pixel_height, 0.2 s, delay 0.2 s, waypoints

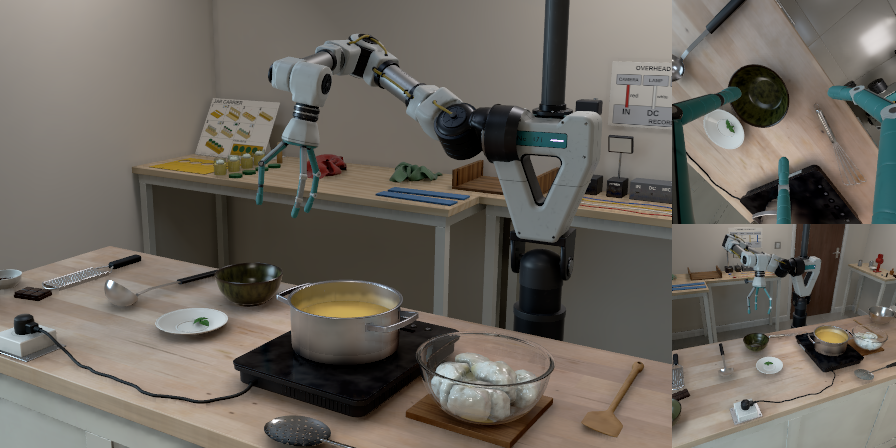R -114 436 1864, -21 97 -9, 96 18 -22, 120, tips 0 -66 200, 58 33 200, -58 33 200. Base. Camera 646, 0 25 97, 100 1 0

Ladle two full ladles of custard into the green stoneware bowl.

R270213189497480516481t500511500i490495500m510495500 B500500500
